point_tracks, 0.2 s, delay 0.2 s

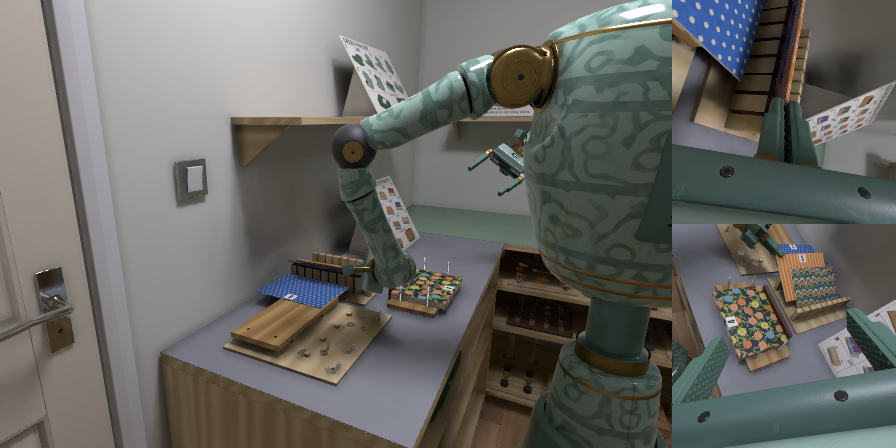R 452 -135 1217, -81 56 -17, -57 -68 47, 110. L 64 125 1102, -33 11 94, 20 -96 19, 3. Base. Camera 507, 0 -97 -25
0: (514.9, 156.7, 1.238)
1: (502.2, 191.9, 1.186)
2: (470.0, 164.9, 1.247)
10: (377.5, 268.6, 0.989)
11: (359.5, 264.8, 1.104)
12: (357.8, 273.1, 1.100)
base: (0.000, 0.000, 0.000)

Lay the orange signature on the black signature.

0: (514.9, 156.8, 1.238)
1: (502.2, 192.0, 1.186)
2: (470.0, 164.9, 1.247)
10: (368.4, 264.4, 0.930)
11: (350.1, 261.2, 1.045)
12: (348.6, 269.0, 1.041)
